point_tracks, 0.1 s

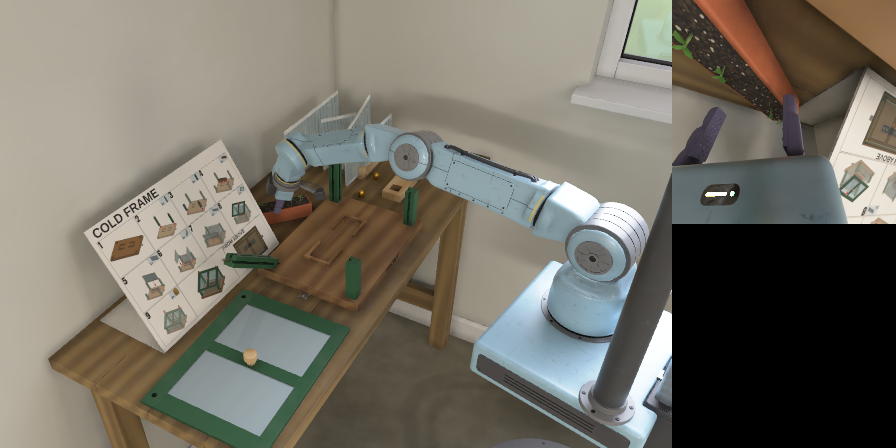R -152 -42 1652, -30 66 69, 15 74 -65, 72. Base. Camera 1018, -1 -80 -60
0: (287.6, 173.5, 1.570)
1: (274.7, 194.0, 1.682)
2: (277.9, 219.8, 1.622)
base: (0.000, 0.000, 0.000)

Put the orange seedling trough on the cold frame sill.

0: (288.0, 176.7, 1.576)
1: (275.3, 196.9, 1.688)
2: (278.3, 222.7, 1.628)
